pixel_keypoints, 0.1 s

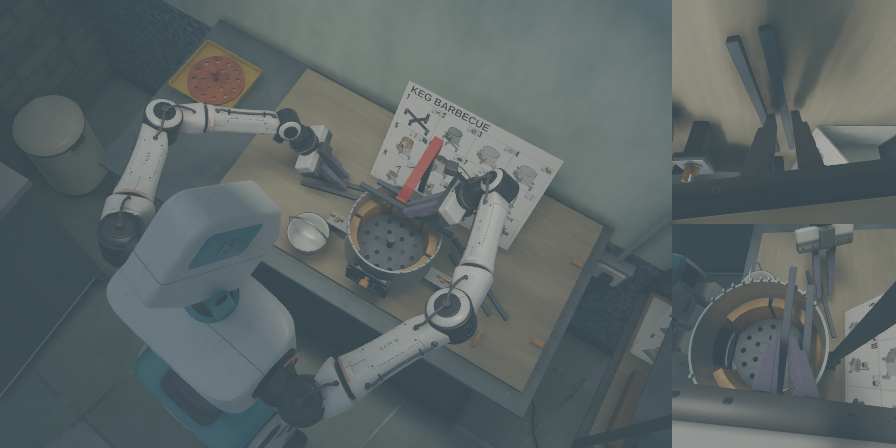R 177 -34 1577, -60 16 78, 51 -68 53, 12. L 17 -119 1828, 52 48 71, 29 -88 38, 21. Base. Camera 1683, 3 -39 -92

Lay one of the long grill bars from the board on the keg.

R612463501572480503576471499 L482400505506430503504440507
